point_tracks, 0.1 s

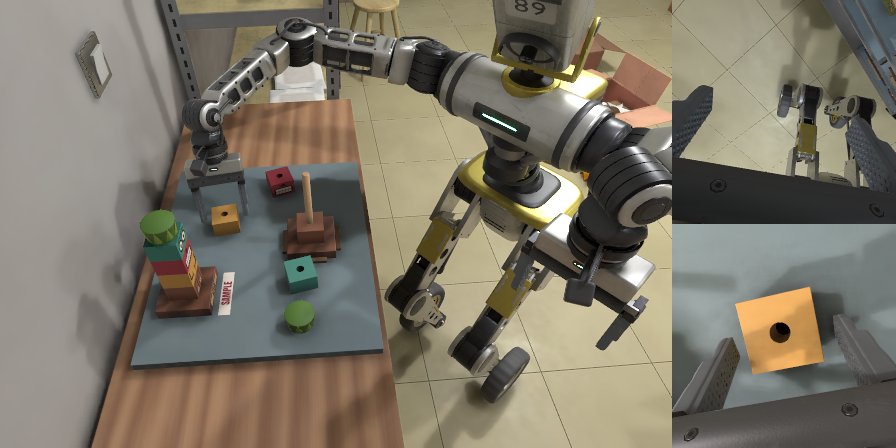R -238 -24 987, 9 89 46, -98 17 -13, 78. L 289 108 594, 2 69 72, -66 -53 53, 110. Camera 742, -2 -69 -73
0: (211.6, 158.3, 0.932)
1: (246.6, 207.8, 0.993)
2: (200.3, 215.4, 0.980)
10: (595.7, 246.3, 0.507)
11: (515.7, 277.1, 0.628)
12: (608.9, 340.7, 0.560)

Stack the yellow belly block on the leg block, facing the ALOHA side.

0: (212.0, 159.5, 0.936)
1: (237.4, 210.4, 0.994)
2: (210.1, 214.8, 0.986)
10: (595.7, 246.1, 0.507)
11: (515.7, 277.0, 0.628)
12: (609.0, 340.6, 0.560)
